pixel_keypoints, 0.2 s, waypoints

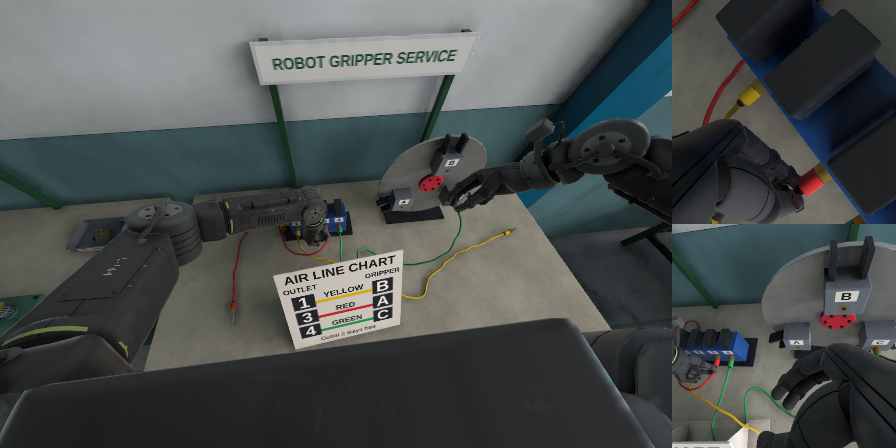R 244 -42 449, -68 64 36, 7 -43 90, 27, tips 13 19 104, 20 59 106, 5 59 105, -8 34 55, -18 33 50. L -35 40 739, 62 33 71, 77 -46 -45, 0, tips 12 -32 105, 20 -44 106, 5 -43 106, -8 -36 47, -19 -35 43. Base. Camera 703, 0 -54 -84

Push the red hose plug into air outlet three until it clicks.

R677401502625474502615462502t500500500i499501499m500500500r500500499l500499500 L462496504491512504486516504t505467483i495518492m498514491r500500500l500500500 B500500500
